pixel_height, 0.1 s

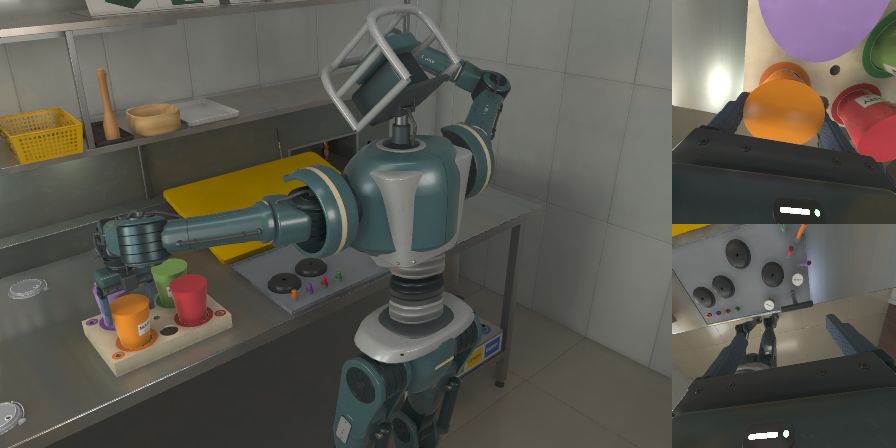R 148 467 1704, 0 100 0, 77 0 64, 110. L -498 781 1190, 0 100 0, 77 0 64, 90. Base. Camera 902, -1 43 90, 100 2 0

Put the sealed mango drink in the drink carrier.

R390115434 L130311119500500500495 B500500500
